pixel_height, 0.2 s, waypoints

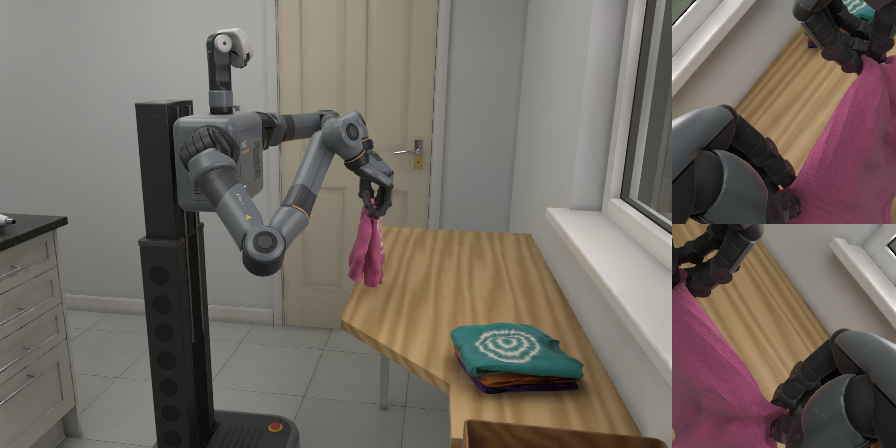R 96 354 1441, -8 100 -2, 96 8 27, 0, tips 16 46 121, 25 59 126, 6 52 123, -13 49 121. L 109 352 1594, -9 100 4, -85 -9 52, 0, tips 18 -44 121, 25 -59 126, 6 -59 125, -13 -50 121. Base. Camera 614, 0 26 97, 100 0 0

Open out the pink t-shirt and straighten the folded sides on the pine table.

R372211260t506529483i498473487m500492495r500501500 L373198262t505468482i498527487m500513494r500500500
